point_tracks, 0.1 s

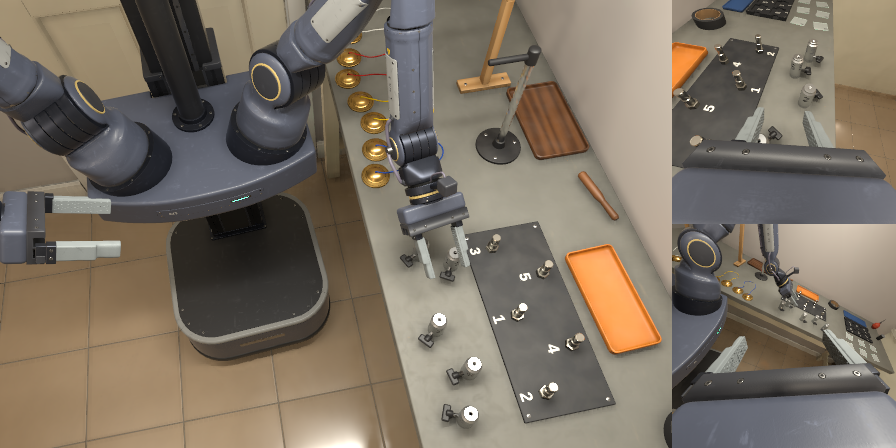R -310 3 753, 88 1 48, 42 48 -77, 110. L 196 72 986, 29 95 12, -94 30 -15, 56. Camera 976, -2 -49 -87
0: (1.2, 225.2, 0.695)
1: (100.4, 203.8, 0.803)
2: (109.9, 250.3, 0.702)
10: (427.6, 199.1, 0.972)
11: (426.0, 270.8, 0.980)
12: (465.3, 257.3, 0.991)

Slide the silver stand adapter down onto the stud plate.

0: (1.2, 225.3, 0.695)
1: (100.4, 204.0, 0.803)
2: (109.9, 250.4, 0.702)
10: (427.1, 197.3, 0.971)
11: (426.8, 269.1, 0.979)
12: (465.7, 254.9, 0.991)
